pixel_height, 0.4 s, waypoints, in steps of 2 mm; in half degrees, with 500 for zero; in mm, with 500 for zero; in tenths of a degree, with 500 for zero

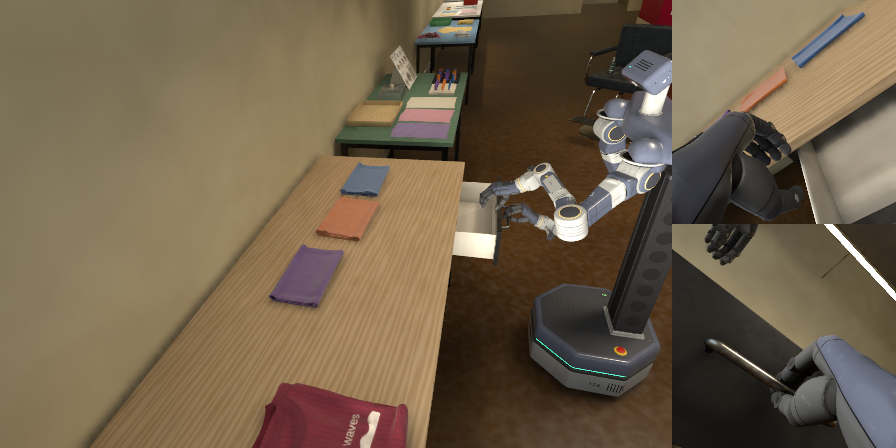R 692 1093 1674, -92 28 29, -27 -96 8, 0, tips 16 42 123, 22 50 124, 6 46 123, -13 50 121, -27 57 109. L 552 919 1503, -32 94 11, 89 34 -29, 39, tips 15 -20 124, 21 -74 126, 4 -74 125, -12 -75 122, -27 -77 109. Base. Camera 1801, -5 54 84, 100 9 0

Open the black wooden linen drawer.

R515216354499500501500t505533481i497482490m499494497r501497499l502495498 L489204441500500500499t500500500i500499500m500500500r500500500l500501500 B500500500
